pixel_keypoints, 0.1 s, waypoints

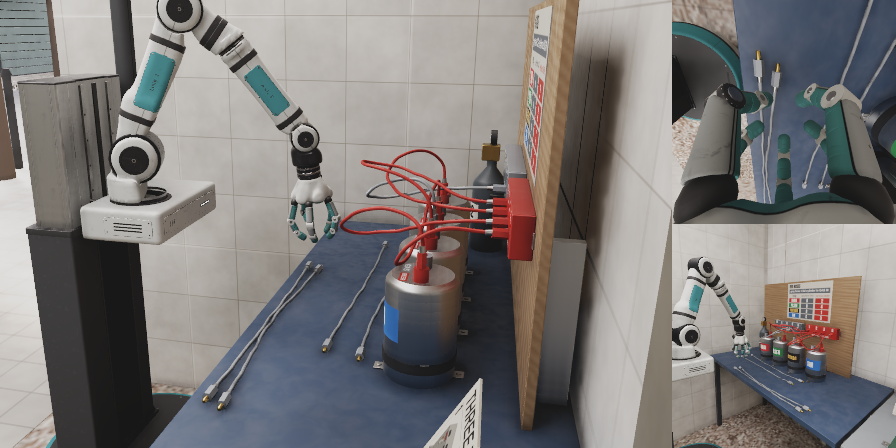R -49 22 1675, 12 94 31, 45 23 -86, 54, tips 0 -34 146, 33 -11 146, 21 29 147, -20 28 146, -34 -11 146. Base. Camera 635, 0 -96 -29

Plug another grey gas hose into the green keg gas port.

R476458508473519508487531505i500500500m500500500r500500500l500500500 B500500500
